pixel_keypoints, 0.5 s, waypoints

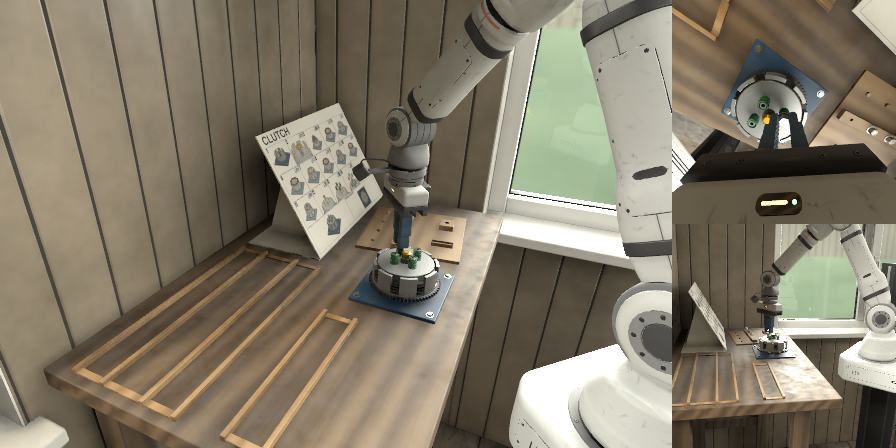R 128 30 869, -1 90 44, -23 -43 87, 14. Base. Camera 507, 1 -90 -44

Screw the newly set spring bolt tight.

R567445506565533513562525499 B500500500
